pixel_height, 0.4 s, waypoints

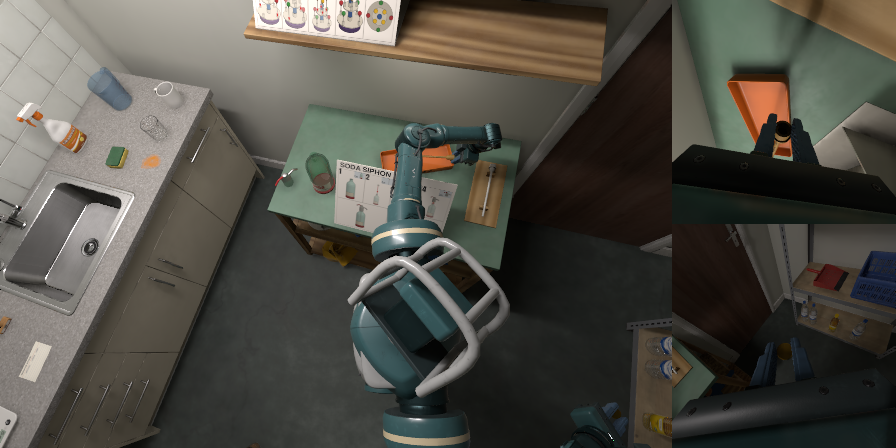R 509 951 -137, 74 60 32, 39 1 -92, 21. L 302 1213 695, -35 92 16, -19 10 -98, 21. Base. Camera 1331, -12 93 34, 99 13 0

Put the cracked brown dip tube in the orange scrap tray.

R615414380499500500494 L443150083518482507494 B499500500
